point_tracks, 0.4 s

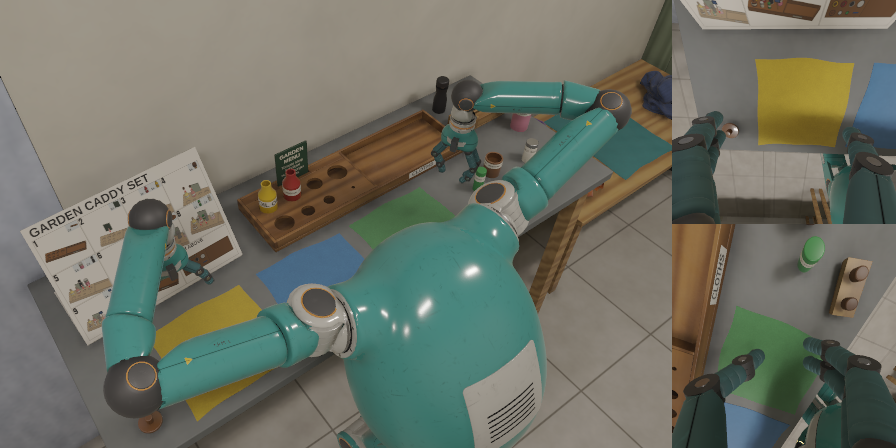R 299 -134 1610, 1 67 74, 88 35 -32, 42, tips 0 -30 145, 12 29 147, -12 29 146. L -325 146 1283, 0 66 75, 81 -44 39, 126, tips 0 75 145, 12 -74 147, -12 -74 147. Base. Camera 2074, 0 -67 -74
0: (459.2, 133.8, 1.521)
1: (441.2, 166.3, 1.620)
2: (464.0, 174.2, 1.600)
3: (0.000, -0.030, 0.145)
4: (0.012, 0.029, 0.147)
5: (-0.012, 0.029, 0.146)
10: (162.7, 258.3, 1.193)
11: (206.9, 277.9, 1.311)
12: (141.4, 312.8, 1.255)
13: (0.000, 0.075, 0.145)
14: (0.012, -0.074, 0.147)
15: (-0.012, -0.074, 0.147)
base: (0.000, 0.000, 0.000)

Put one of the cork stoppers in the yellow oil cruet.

0: (492.8, 143.1, 1.530)
1: (473.6, 174.1, 1.631)
2: (495.7, 183.5, 1.608)
3: (0.000, -0.030, 0.146)
10: (162.8, 258.2, 1.193)
11: (206.9, 277.9, 1.311)
12: (141.5, 312.7, 1.254)
